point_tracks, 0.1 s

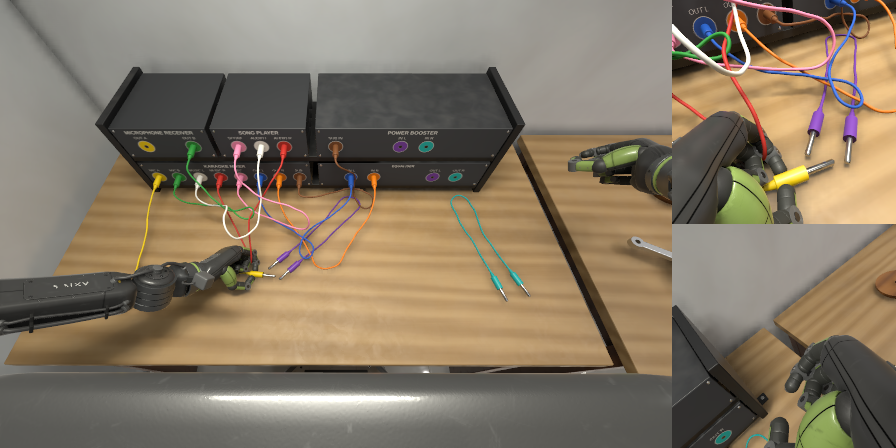R 430 -118 516, -51 -12 85, 81 -38 44, 14, tips 17 26 106, 17 67 108, 6 43 74, -10 40 66, -22 39 59. L -191 123 681, 53 52 68, -17 84 -51, 3, tips 18 -34 106, 18 -58 107, 7 -46 69, -10 -40 59, -21 -40 54. Base. Head 0 58. Camera 640, 0 -53 -85
0: (672.8, 151.7, 0.414)
1: (567.8, 160.8, 0.509)
2: (576.2, 155.5, 0.524)
3: (0.017, 0.026, 0.106)
4: (0.017, 0.067, 0.108)
5: (0.006, 0.043, 0.074)
6: (-0.010, 0.040, 0.066)
7: (-0.022, 0.039, 0.059)
10: (214.6, 251.9, 0.600)
11: (253.7, 278.9, 0.675)
12: (256.7, 270.0, 0.687)
13: (0.018, -0.034, 0.106)
14: (0.018, -0.058, 0.107)
15: (0.007, -0.046, 0.069)
16: (-0.010, -0.040, 0.059)
17: (-0.021, -0.040, 0.054)
base: (0.000, 0.000, 0.000)
head: (0.002, 1.017)

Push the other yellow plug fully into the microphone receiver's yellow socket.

0: (672.9, 151.6, 0.414)
1: (567.8, 160.8, 0.509)
2: (576.3, 155.5, 0.524)
3: (0.017, 0.027, 0.107)
5: (0.006, 0.044, 0.074)
6: (-0.010, 0.041, 0.066)
7: (-0.021, 0.039, 0.060)
10: (214.7, 252.8, 0.599)
11: (254.0, 279.5, 0.675)
12: (256.7, 271.6, 0.685)
13: (0.020, -0.050, 0.096)
14: (0.021, -0.042, 0.098)
15: (0.006, -0.045, 0.068)
16: (-0.011, -0.042, 0.058)
17: (-0.021, -0.040, 0.053)
